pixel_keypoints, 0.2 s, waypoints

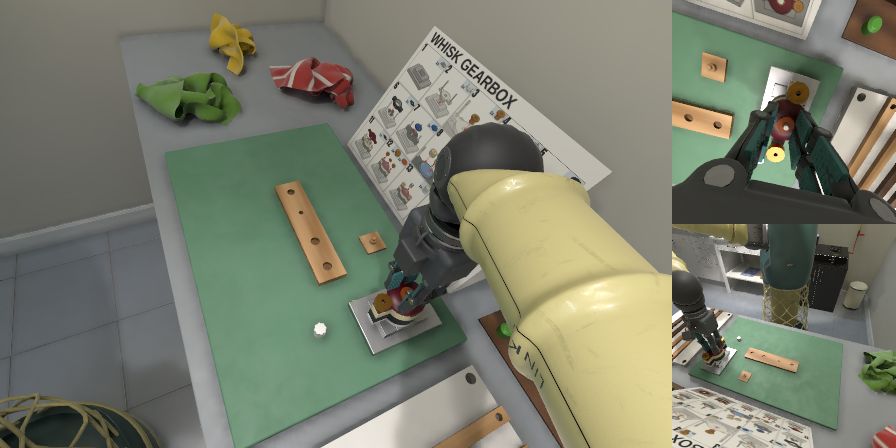R 106 91 485, -12 59 80, 41 76 -50, 26. Base. Camera 1361, 12 -59 -80

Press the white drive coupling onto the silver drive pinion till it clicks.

R605516470565568477582610475 B500500500
